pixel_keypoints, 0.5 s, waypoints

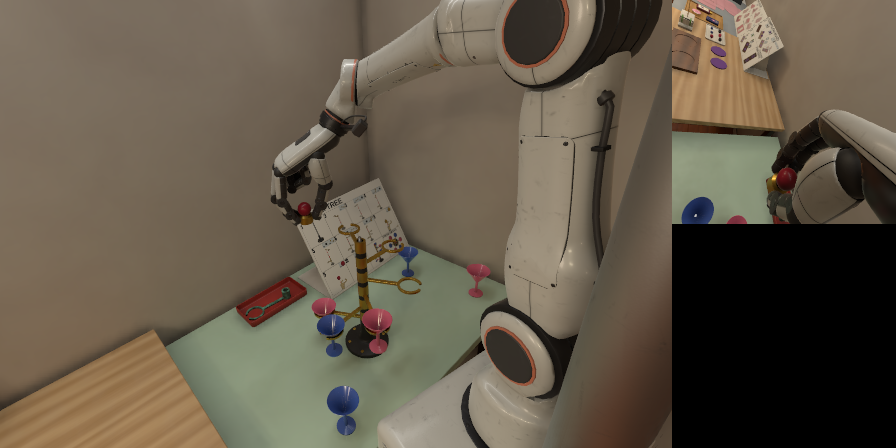R -67 -24 792, 8 86 50, -99 11 -3, 23, tips 21 45 176, 33 89 178, 9 89 178, -15 61 79, -31 60 72. Base. Camera 790, -9 -87 -48

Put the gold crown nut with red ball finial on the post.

R504422538514491539504497524t500510497i499495499m500495498r500500500l501499501 B500500500
